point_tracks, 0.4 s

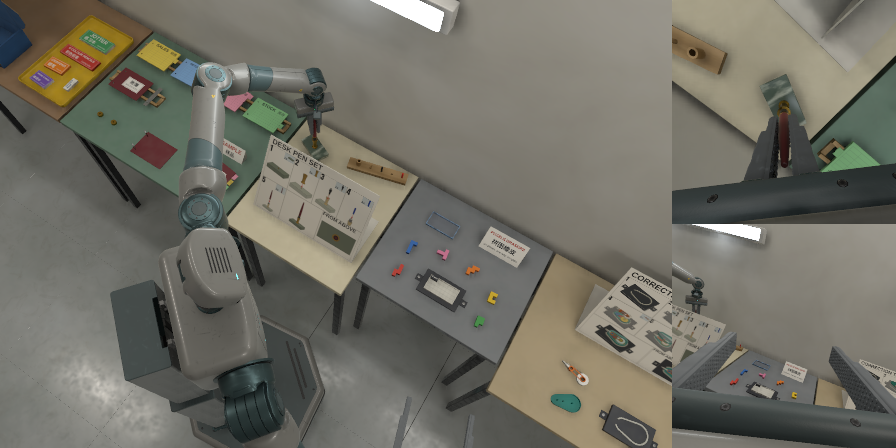R 230 419 1181, 29 -83 47, 96 22 -20, 128. L -78 -343 1922, -2 42 91, -96 25 -14, 14. Base. Camera 1738, 2 -42 -91
0: (427.2, 467.5, 1.124)
1: (405.6, 401.5, 1.196)
2: (471.7, 420.6, 1.166)
10: (313.2, 107.9, 1.813)
11: (309.1, 129.4, 1.920)
12: (318.1, 127.3, 1.924)
base: (0.000, 0.000, 0.000)

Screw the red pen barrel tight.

0: (427.2, 467.7, 1.124)
1: (405.7, 401.7, 1.196)
2: (471.8, 420.8, 1.166)
10: (313.1, 108.2, 1.815)
11: (311.7, 127.0, 1.927)
12: (315.7, 130.1, 1.922)
